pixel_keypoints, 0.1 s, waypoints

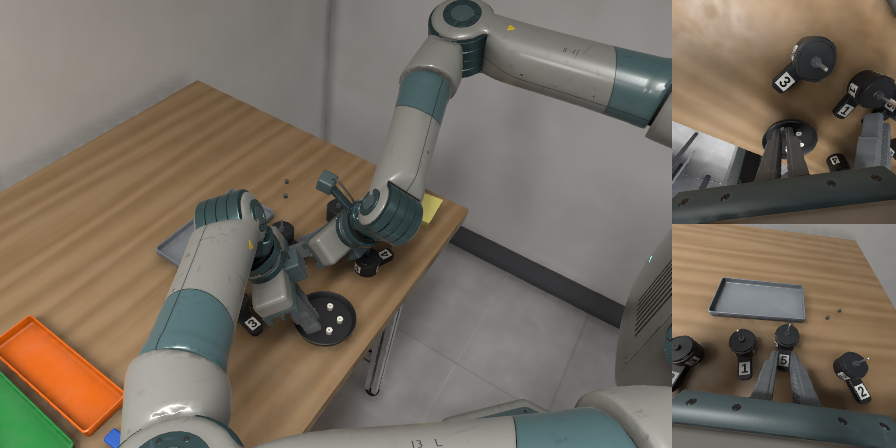R -63 41 932, -54 21 82, 64 -54 55, 21. L -40 152 825, 34 59 73, -19 -72 67, 9. Camera 726, 6 -69 -72

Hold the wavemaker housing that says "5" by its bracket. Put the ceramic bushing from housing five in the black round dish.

R500513500453546496473520504 L442585500471627504475658496
